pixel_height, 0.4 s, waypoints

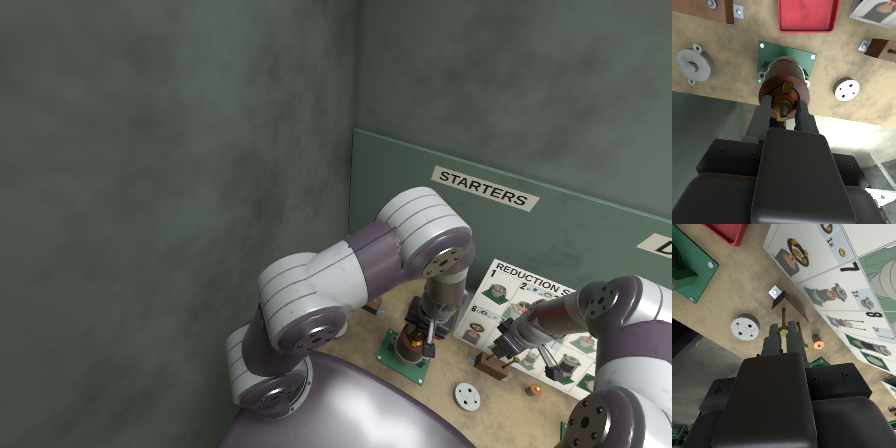R 447 787 228, 0 100 1, 90 -1 45, 12. L 215 719 254, 0 100 0, 87 0 -49, 36. Base. Camera 929, 0 75 66, 100 0 0

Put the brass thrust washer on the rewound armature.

R500349142500500499488 L418327235500500501503 B500500500
